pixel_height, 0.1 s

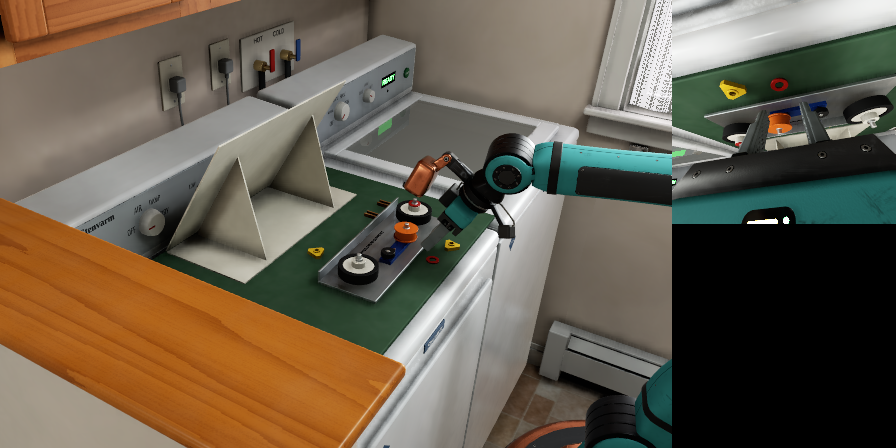R 211 680 1118, -47 84 27, -49 0 -87, 44. Camera 743, 2 51 86, 100 -3 0

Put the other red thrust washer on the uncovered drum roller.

R433241053
